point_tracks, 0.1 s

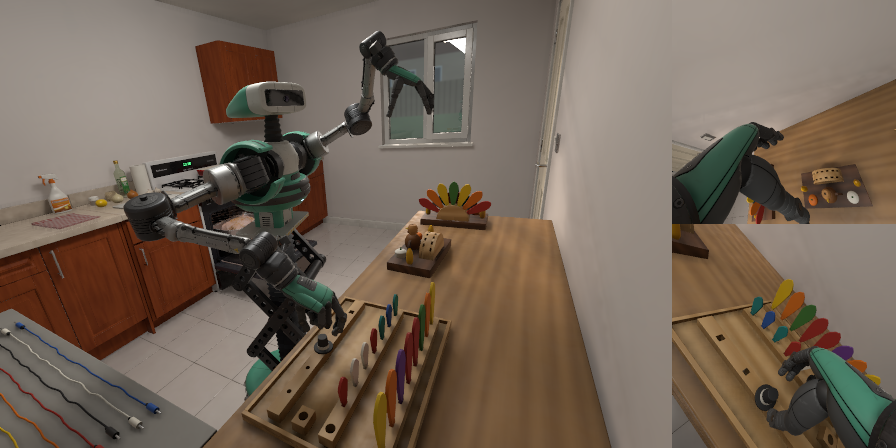R -33 227 689, 8 94 34, 98 -2 -17, 50, tips 15 14 125, 24 79 126, 6 79 126, -10 40 66, -21 39 60. L 222 -341 948, 8 94 33, -97 -1 25, 96, tips 15 12 123, 21 -106 124, 4 -106 125, -13 -107 122, -28 -104 102. Base. Camera 1402, -8 -94 -33
0: (314.2, 278.0, 0.648)
1: (304.7, 325.3, 0.695)
2: (335.5, 326.3, 0.683)
3: (0.015, 0.014, 0.125)
4: (0.024, 0.079, 0.126)
5: (0.006, 0.079, 0.126)
6: (-0.010, 0.040, 0.066)
7: (-0.021, 0.039, 0.060)
10: (408.0, 67.1, 0.908)
11: (388.7, 112.4, 0.962)
12: (428.0, 109.2, 0.933)
13: (0.015, 0.012, 0.123)
14: (0.021, -0.106, 0.124)
15: (0.004, -0.106, 0.125)
16: (-0.013, -0.107, 0.122)
17: (-0.028, -0.104, 0.102)
base: (0.000, 0.000, 0.000)

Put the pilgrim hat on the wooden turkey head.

0: (314.3, 278.8, 0.649)
1: (305.2, 326.1, 0.695)
2: (335.1, 327.0, 0.683)
3: (0.015, 0.017, 0.125)
4: (0.024, 0.076, 0.126)
5: (0.006, 0.076, 0.126)
10: (407.9, 67.1, 0.908)
11: (388.6, 112.3, 0.962)
12: (427.9, 109.2, 0.933)
